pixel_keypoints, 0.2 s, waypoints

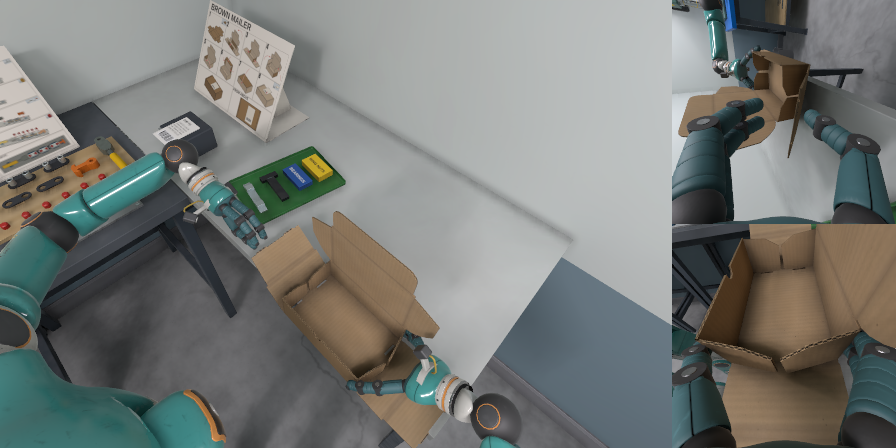R 90 257 707, -64 -15 76, 70 -51 49, 126, tips 0 -87 139, 12 75 146, -12 72 145. L -176 34 763, 66 75 5, -38 27 88, 44, tips 0 31 145, 12 -30 147, -12 -30 147. Base. Camera 759, 2 -61 -80

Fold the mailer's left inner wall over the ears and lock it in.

R594734503519730503566655502t500510505i500501499m500490502 L393462514423532519432522515t500503500i500497500m500498500 B500500500
